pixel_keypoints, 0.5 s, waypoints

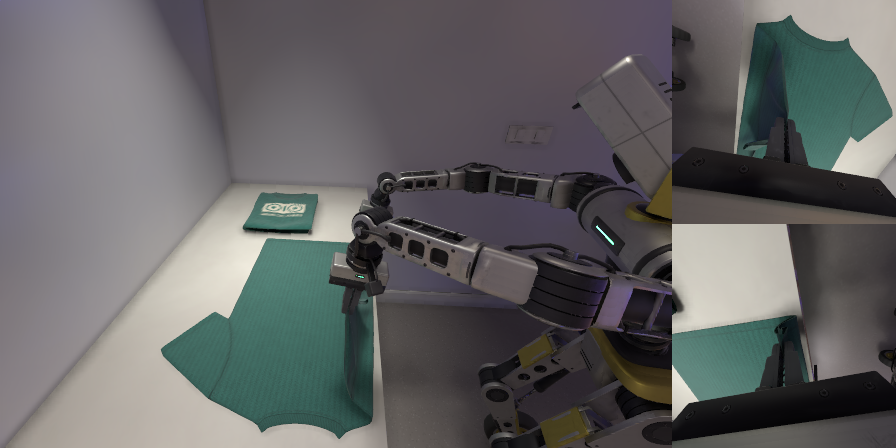R 116 36 1175, -26 83 50, 96 25 9, 4. L 26 178 689, -20 84 50, -98 -20 -5, 3. Base. Camera 685, 2 -87 -50

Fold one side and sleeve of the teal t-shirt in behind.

R541471501528513501532514500 L523557501507622501514624500 B500500500
